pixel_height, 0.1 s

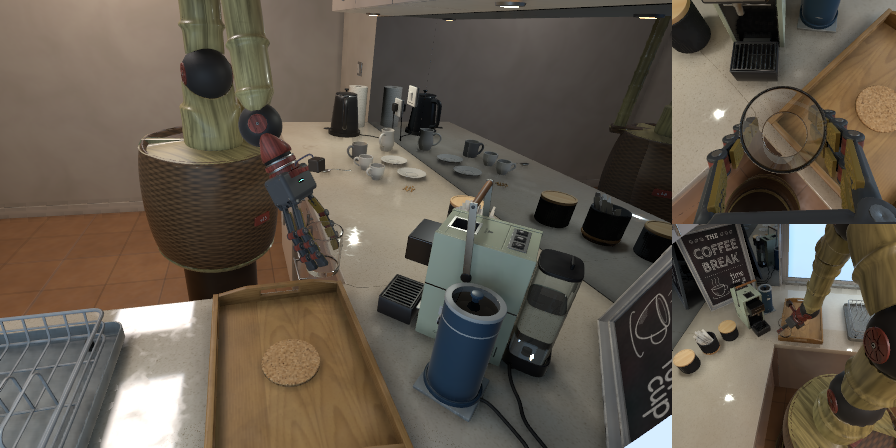R -1 402 644, 49 84 -24, -46 1 -89, 75. Camera 520, 2 47 88, 100 -5 0

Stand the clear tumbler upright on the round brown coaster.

R317263122499512501485
